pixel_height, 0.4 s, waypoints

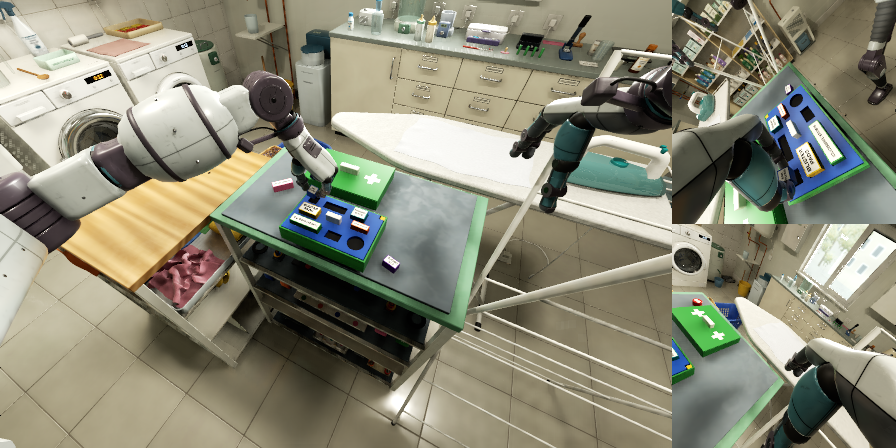R 348 299 367, 0 100 0, 14 0 99, 119, tips 21 -14 152, 30 130 154, 6 130 155. L -59 471 515, -12 95 28, -92 -21 34, 8, tips 21 -38 153, 24 -77 155, 9 -56 78. Camera 575, 0 77 64, 100 0 0

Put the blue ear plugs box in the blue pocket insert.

R534172277 L313190097499500499492t502491498i500508498m500500500
